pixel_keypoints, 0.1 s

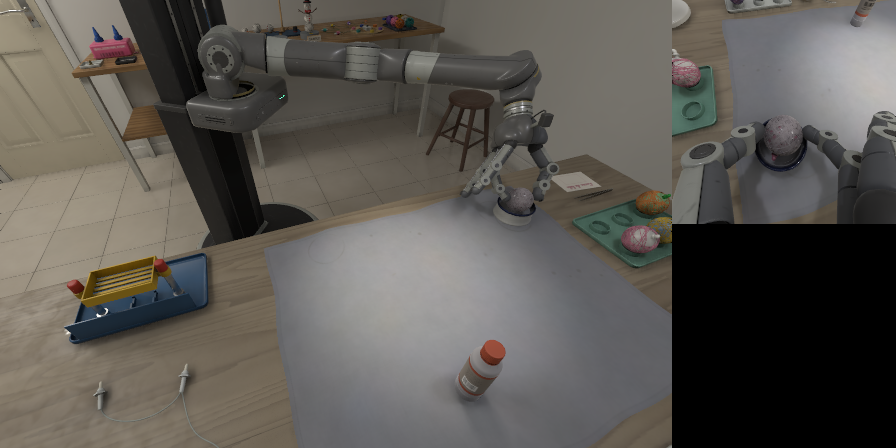R 431 -74 718, 2 100 -3, -100 2 2, 50, tips 0 -38 176, 30 117 164, 0 35 178, -30 117 164. Base. Camera 1273, -3 -73 -68

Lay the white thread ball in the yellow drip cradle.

R684365483699442483672443483t500501500i500505497m500497500r500505497
